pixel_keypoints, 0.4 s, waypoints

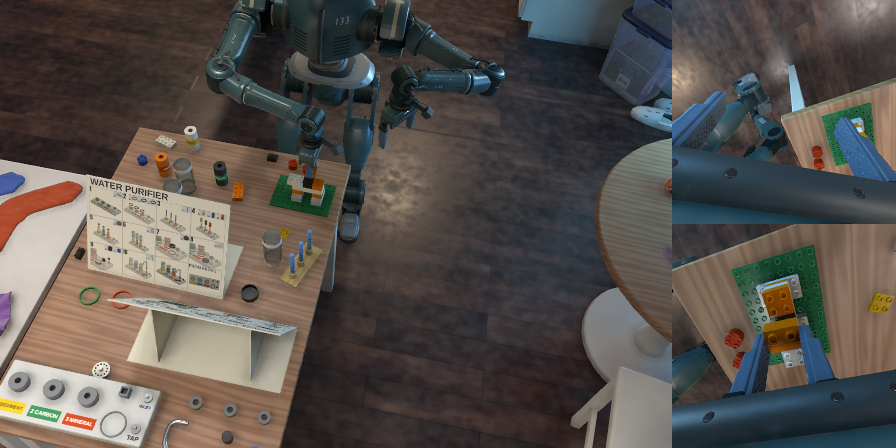R -75 -166 1878, -4 59 81, -26 77 -58, 31. L 178 -267 1836, -3 58 81, -72 55 -43, 110. Base. Camera 1567, 4 -58 -81

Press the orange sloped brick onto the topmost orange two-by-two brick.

R482387510482423505481430514 L563320500544381500573349501 B500500500
